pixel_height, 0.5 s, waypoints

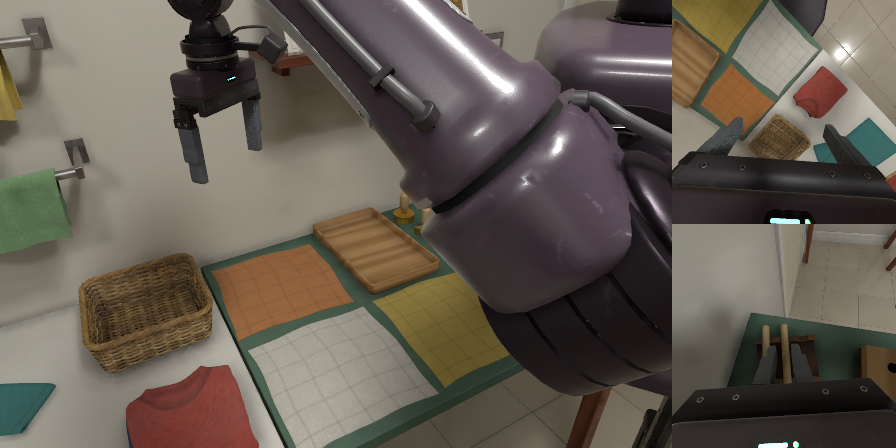R 361 588 1192, 48 76 43, 68 0 -74, 20. L -156 243 603, 0 100 0, -45 0 -89, 110. Base. Camera 648, -2 51 86, 100 4 0

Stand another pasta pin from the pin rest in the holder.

R473194027500501501500 L228156406500500500500 B500500500
